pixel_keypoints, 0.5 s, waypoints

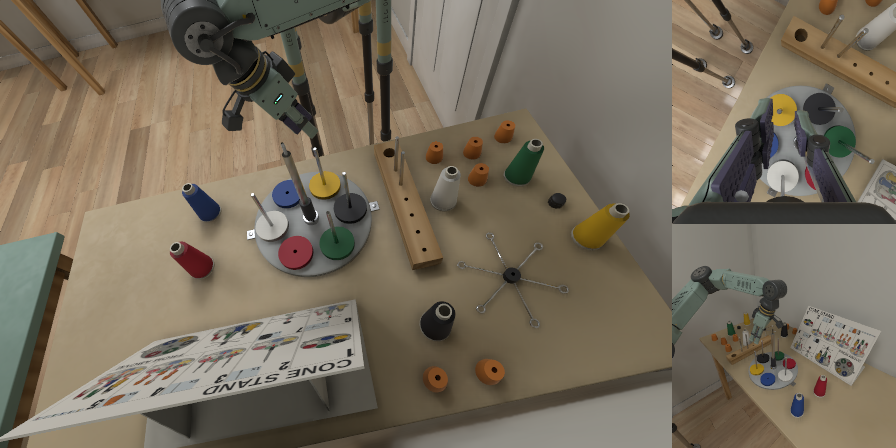R -59 -183 595, 42 22 88, 62 64 -45, 22. Base. Camera 646, -13 -48 -87

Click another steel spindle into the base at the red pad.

R521313487515359500540358520 B500500500
